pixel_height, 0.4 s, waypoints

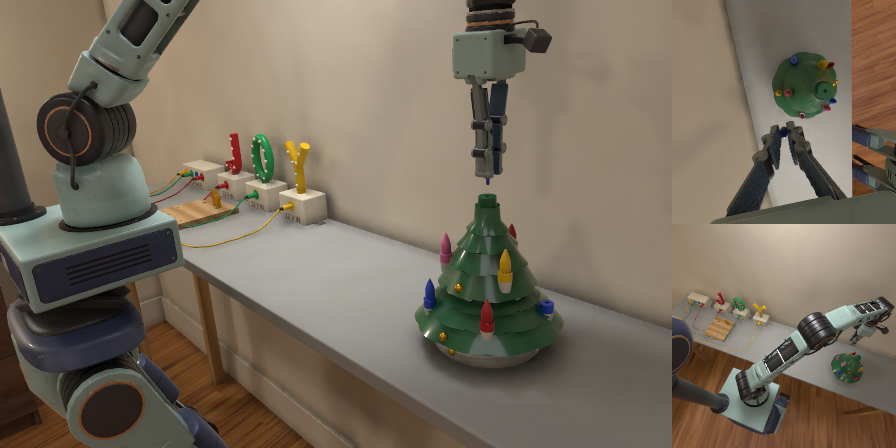R 207 196 795, 0 100 0, -70 0 -71, 12. Base. Camera 438, -3 32 95, 100 8 0

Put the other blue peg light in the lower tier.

R532169252500500499496 B500500500
